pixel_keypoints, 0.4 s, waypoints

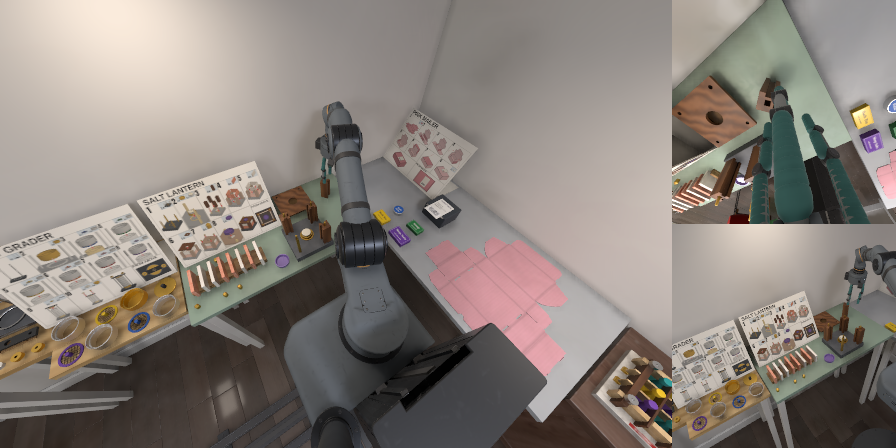R -23 -216 1036, -6 57 82, 78 -49 39, 61. Base. Camera 840, 0 -59 -81

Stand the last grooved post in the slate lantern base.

R494411542487445539500435538
